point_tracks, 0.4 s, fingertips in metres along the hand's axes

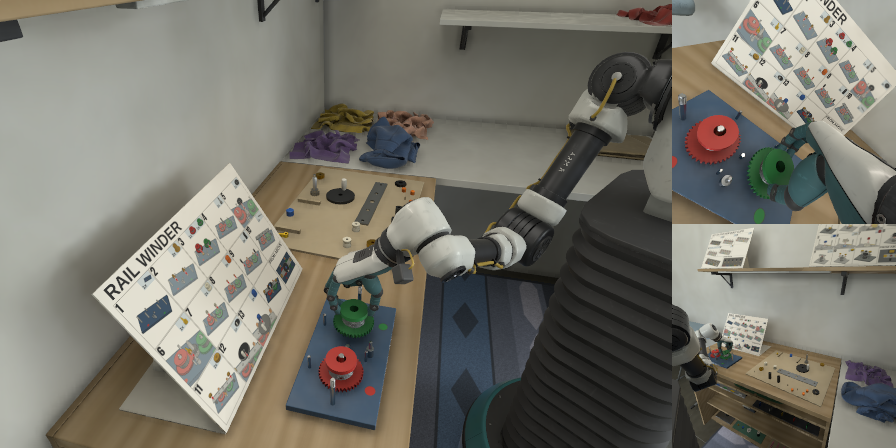R 33 158 802, 0 83 55, -98 -12 18, 43, tips 15 15 124, 24 74 125, 6 73 125, -10 43 56, -22 41 51. Base. Camera 642, 0 -84 -54
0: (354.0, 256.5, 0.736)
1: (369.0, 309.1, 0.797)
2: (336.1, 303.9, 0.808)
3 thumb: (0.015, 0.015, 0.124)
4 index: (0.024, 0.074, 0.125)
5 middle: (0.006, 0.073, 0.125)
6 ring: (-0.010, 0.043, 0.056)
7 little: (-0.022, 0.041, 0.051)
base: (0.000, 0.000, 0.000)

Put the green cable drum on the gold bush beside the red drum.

0: (353.9, 258.1, 0.738)
1: (364.9, 309.9, 0.800)
2: (339.8, 305.9, 0.809)
3 thumb: (0.017, 0.046, 0.116)
4 index: (0.022, 0.057, 0.121)
5 middle: (0.006, 0.058, 0.121)
6 ring: (-0.010, 0.043, 0.055)
7 little: (-0.021, 0.041, 0.051)
